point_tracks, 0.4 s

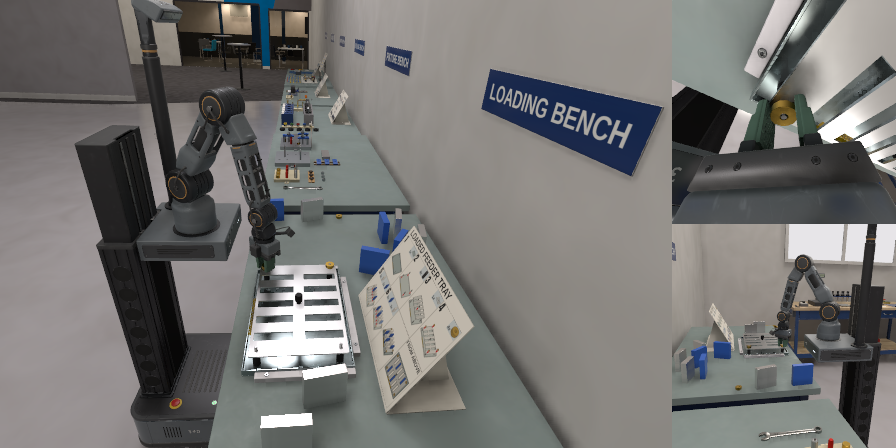R -237 139 1232, -4 88 48, 77 33 -55, 27. Base. Camera 779, 4 -88 -47
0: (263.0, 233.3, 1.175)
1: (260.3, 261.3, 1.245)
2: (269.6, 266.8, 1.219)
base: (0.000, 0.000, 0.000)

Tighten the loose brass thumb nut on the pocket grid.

0: (263.0, 233.2, 1.176)
1: (264.3, 262.4, 1.241)
2: (265.5, 265.7, 1.224)
